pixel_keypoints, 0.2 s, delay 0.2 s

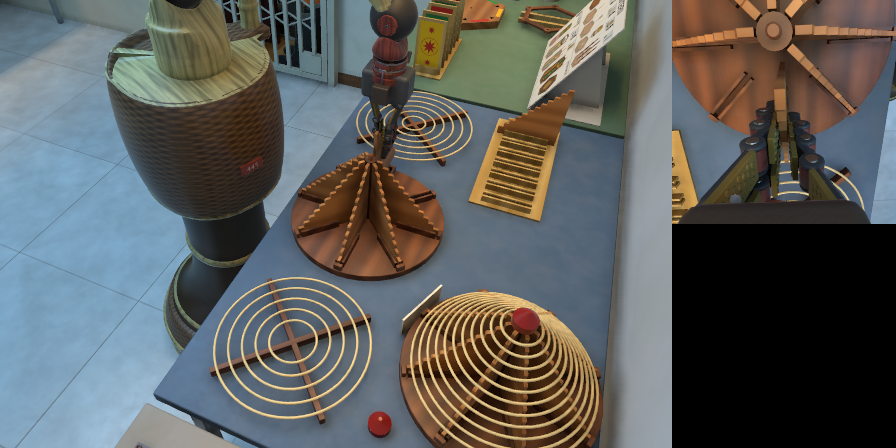R 98 -166 1075, 0 68 73, -92 -29 27, 5. Base. Camera 825, 0 -68 -73

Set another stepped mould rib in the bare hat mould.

R548326504548400504540397503 B500500500
